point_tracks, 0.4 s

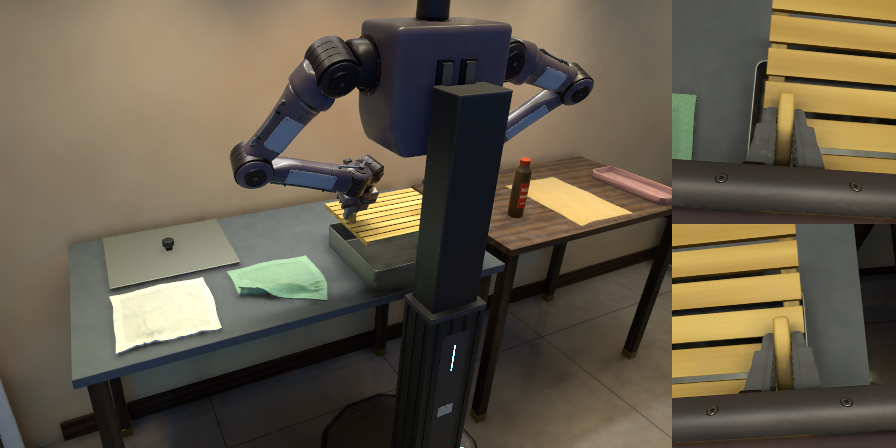R 309 -83 1682, -24 56 79, 90 -18 40, 12. L 41 -29 1562, -24 57 79, 90 -18 40, 12. Base. Camera 1630, 2 -89 -45
0: (443.7, 174.8, 1.587)
1: (424.8, 198.7, 1.676)
2: (432.8, 197.1, 1.689)
10: (359.1, 189.1, 1.468)
11: (353.0, 212.5, 1.569)
12: (343.7, 214.4, 1.556)
base: (0.000, 0.000, 0.000)

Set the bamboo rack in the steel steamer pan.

0: (456.7, 182.6, 1.528)
1: (437.9, 206.9, 1.619)
2: (443.4, 205.8, 1.627)
10: (369.0, 198.2, 1.410)
11: (360.3, 222.3, 1.509)
12: (354.2, 223.5, 1.501)
